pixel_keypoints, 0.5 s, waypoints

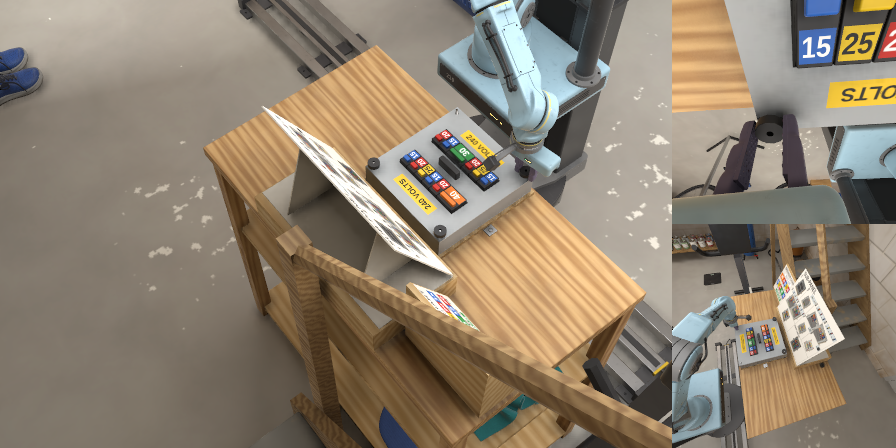R 403 -123 1861, 6 54 84, -70 -58 42, 26. Base. Camera 1613, -6 -54 -84

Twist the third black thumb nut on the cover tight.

R696361501688419503688408498 B500500500
